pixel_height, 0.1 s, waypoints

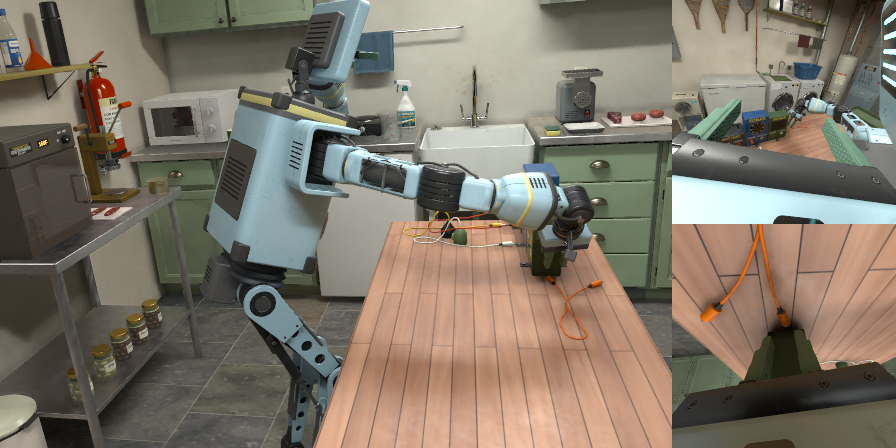R 501 616 1396, -1 87 50, -100 0 -2, 29. L 75 116 1896, 77 7 -64, -64 9 -76, 110. Base. Camera 682, -3 32 95, 100 8 0

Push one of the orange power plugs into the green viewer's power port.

R558262064500514500500 L363059565 B500500500
